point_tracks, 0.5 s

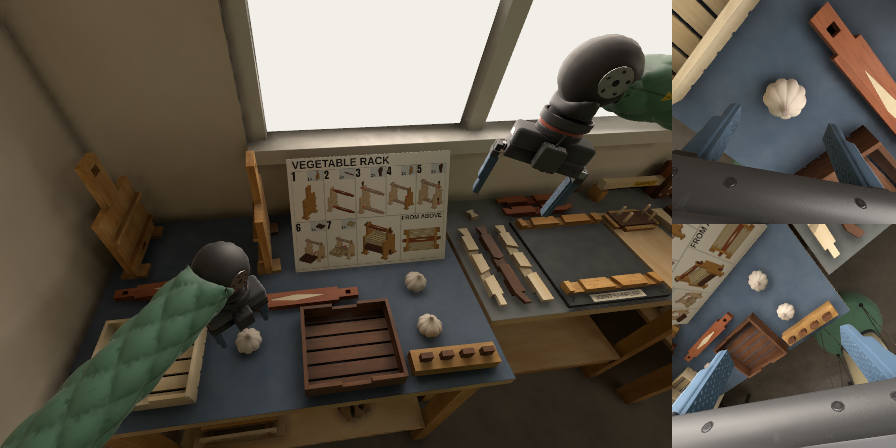R 310 -48 554, -17 73 67, 92 36 -16, 110. L -191 215 653, -4 69 73, 77 -44 46, 85. Camera 711, 2 -69 -72
0: (554.7, 133.2, 0.475)
1: (474.9, 183.1, 0.565)
2: (549.4, 208.8, 0.544)
10: (231.3, 296.6, 0.566)
11: (264.9, 312.0, 0.678)
12: (219.1, 342.2, 0.629)

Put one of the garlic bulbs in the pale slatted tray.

0: (575.1, 107.2, 0.483)
1: (491.3, 149.3, 0.589)
2: (551.1, 194.4, 0.524)
10: (231.2, 297.6, 0.577)
11: (264.1, 312.2, 0.689)
12: (220.3, 343.8, 0.638)
